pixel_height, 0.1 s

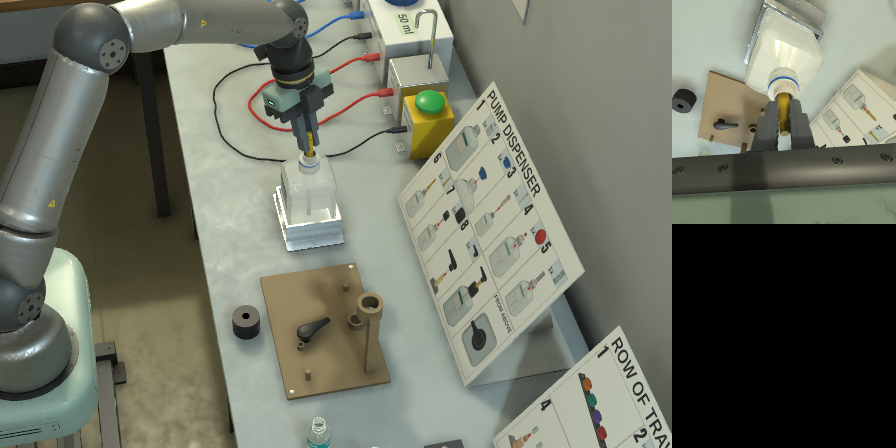R -11 1331 1342, 18 96 -19, 73 0 68, 11. Base. Camera 1529, 2 75 66, 100 -3 0

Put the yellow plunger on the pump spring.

R307140198500500500517 B500500500
